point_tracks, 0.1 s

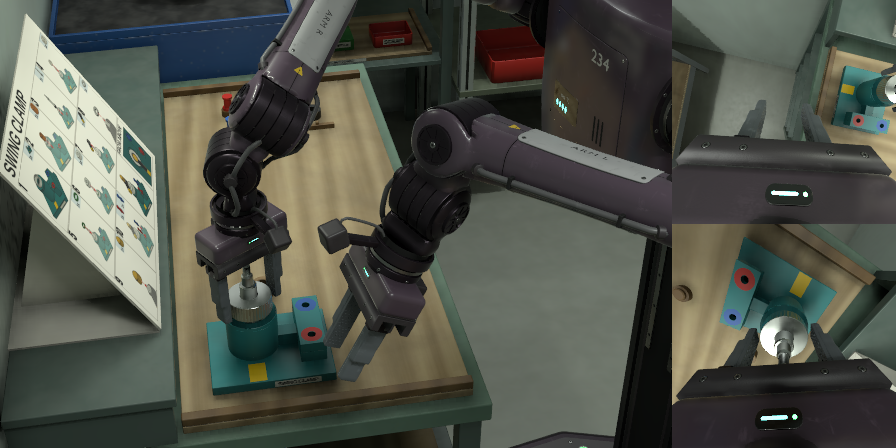R -112 96 1424, 4 81 58, -76 41 -51, 69. L 8 141 1211, -42 81 41, -29 -55 78, 46. Base. Camera 1010, -3 -81 -58
0: (239.7, 221.9, 1.354)
1: (275.2, 282.7, 1.447)
2: (220.1, 313.2, 1.401)
10: (390.7, 265.5, 1.162)
11: (333.4, 333.0, 1.237)
12: (351.1, 372.0, 1.185)
base: (0.000, 0.000, 0.000)

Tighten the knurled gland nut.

0: (240.1, 222.0, 1.354)
1: (264.3, 282.0, 1.449)
2: (232.5, 314.2, 1.398)
10: (390.9, 265.4, 1.162)
11: (333.7, 333.0, 1.237)
12: (351.4, 371.9, 1.185)
